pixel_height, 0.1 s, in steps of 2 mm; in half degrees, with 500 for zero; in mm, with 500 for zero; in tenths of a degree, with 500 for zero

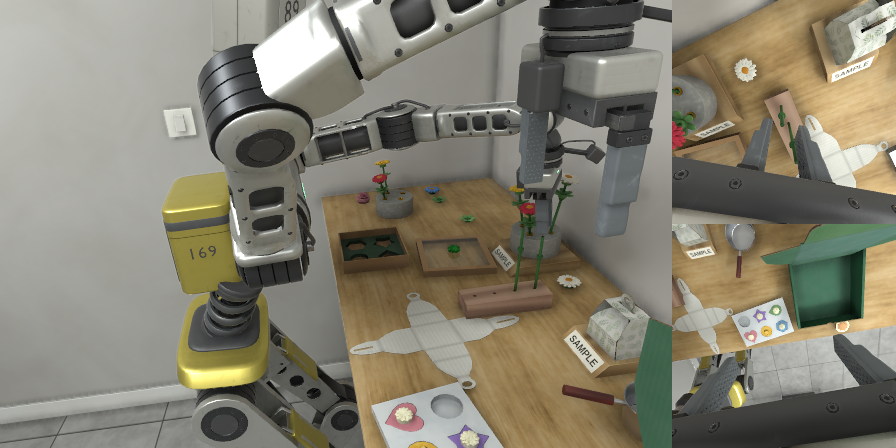R 188 175 397, 0 100 0, 15 0 -99, 110. L 363 434 842, 9 99 -5, -51 1 -86, 28. Base. Camera 1418, -4 43 90, 100 9 0

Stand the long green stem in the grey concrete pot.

R565191622 L543227488500500500500 B500500500
